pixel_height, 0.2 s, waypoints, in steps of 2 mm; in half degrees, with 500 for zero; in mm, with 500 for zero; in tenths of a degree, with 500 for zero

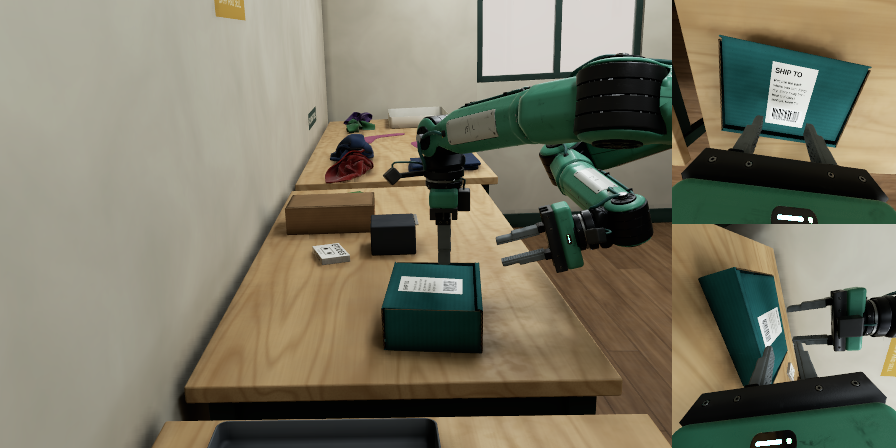R 282 373 1130, -95 26 17, -26 -97 4, 30. L 176 374 1144, 0 100 0, 18 0 98, 61. Base. Camera 1316, -1 26 96, 100 5 0

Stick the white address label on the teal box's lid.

R504250471 L437241484500500500500 B500500500
